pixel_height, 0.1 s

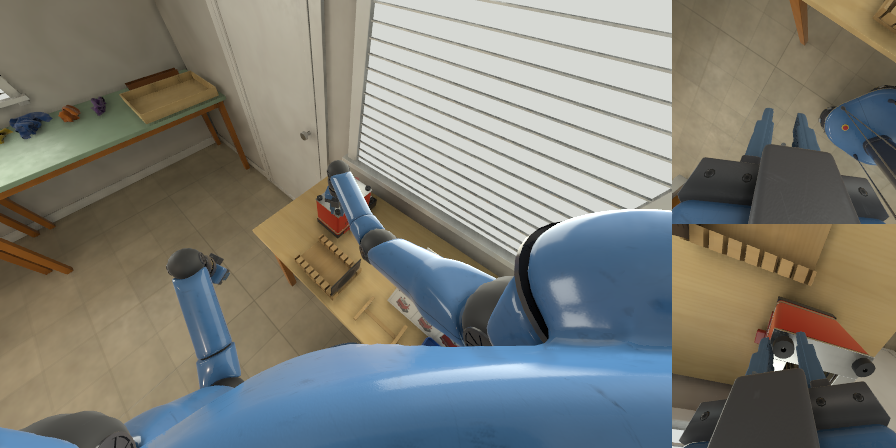R 8 753 577, 0 100 0, -96 0 27, 31. L -386 713 285, -12 95 27, 90 22 -37, 28. Base. Camera 952, 0 83 56, 100 0 0

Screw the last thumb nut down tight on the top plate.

R337210199500500500469 L220272239 B500500500
